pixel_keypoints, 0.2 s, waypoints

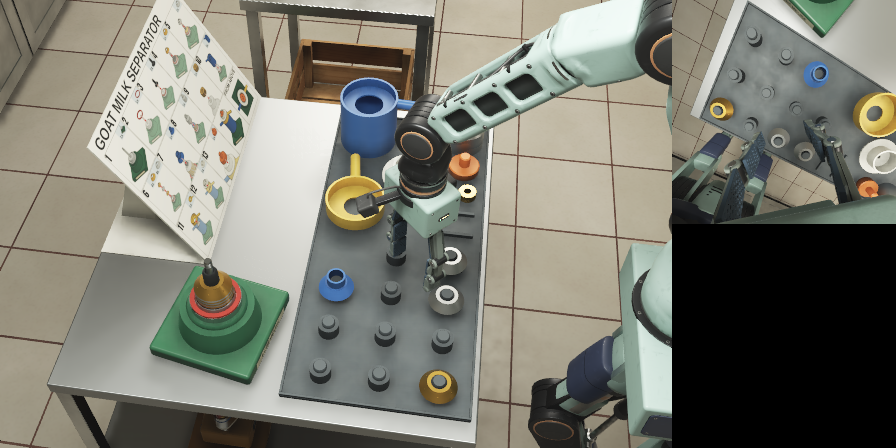R 119 56 1285, 1 63 78, -58 -63 52, 69. Base. Camera 2028, -2 -63 -78

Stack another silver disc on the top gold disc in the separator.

R606495521619596520582540519 B500500500
